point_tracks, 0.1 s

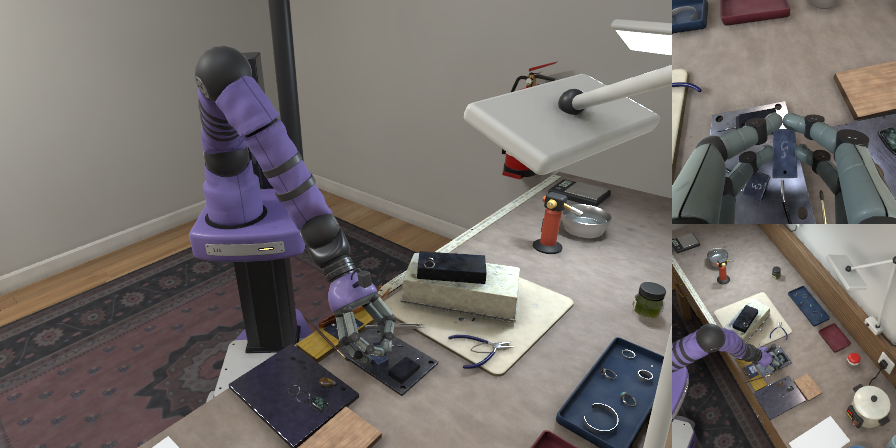R 77 232 895, 43 88 -21, -83 30 -46, 0, tips 18 -9 144, 18 7 143, -18 18 147, -18 -17 147. Camera 679, -5 -88 -47
0: (348.6, 290.4, 0.921)
1: (381.6, 347.7, 0.900)
2: (372.9, 352.3, 0.890)
3: (0.018, -0.009, 0.144)
4: (0.018, 0.007, 0.143)
5: (-0.018, 0.018, 0.147)
6: (-0.018, -0.017, 0.147)

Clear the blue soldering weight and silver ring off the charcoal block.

0: (349.2, 295.4, 0.925)
1: (382.7, 352.3, 0.905)
2: (372.8, 357.5, 0.894)
3: (0.018, -0.009, 0.145)
4: (0.018, 0.008, 0.143)
5: (-0.018, 0.008, 0.143)
6: (-0.018, -0.007, 0.143)
